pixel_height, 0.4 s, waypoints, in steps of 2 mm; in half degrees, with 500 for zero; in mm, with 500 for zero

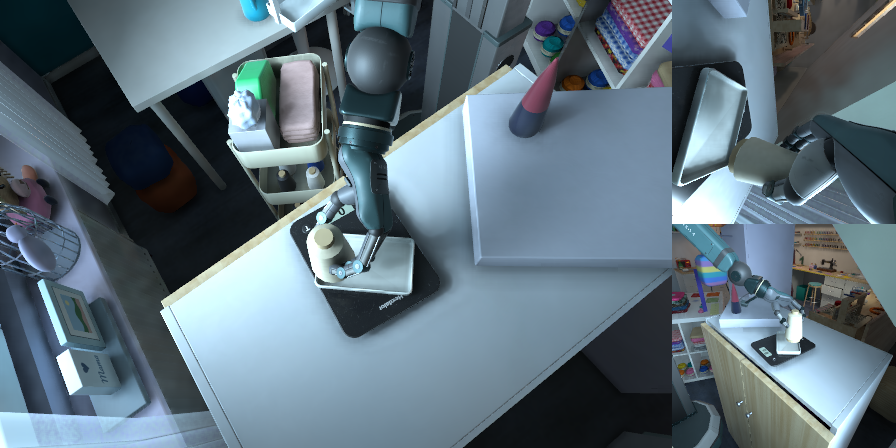R -69 511 181, -67 64 -38, 49 -1 -87, 46, tips 15 17 124, 21 78 126, 4 78 125. Camera 1760, -11 92 38, 99 12 0

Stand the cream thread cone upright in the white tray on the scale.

R364242611500495500485t501519496i500486498m500493499
